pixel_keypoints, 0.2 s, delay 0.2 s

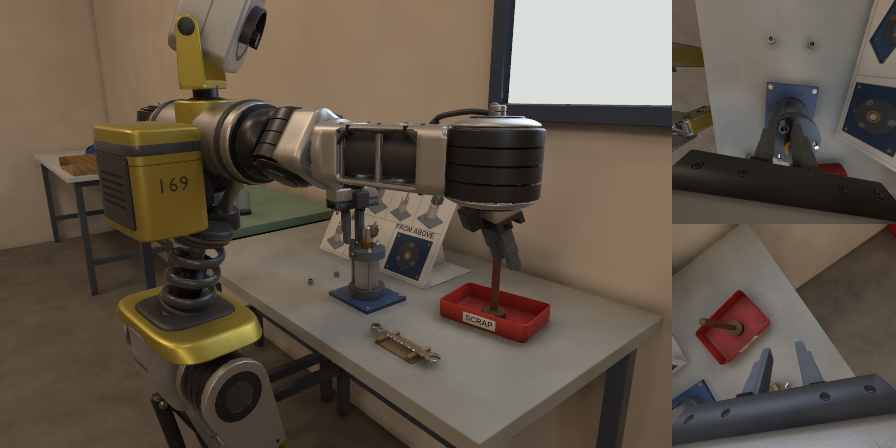R 282 55 817, 41 84 35, 27 25 -93, 32. L 39 31 1127, 2 96 26, 87 -15 48, 20. Base. Camera 473, -2 -96 -26

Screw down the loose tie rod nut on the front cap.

R645455500 L515442500519517496512520504 B500500500
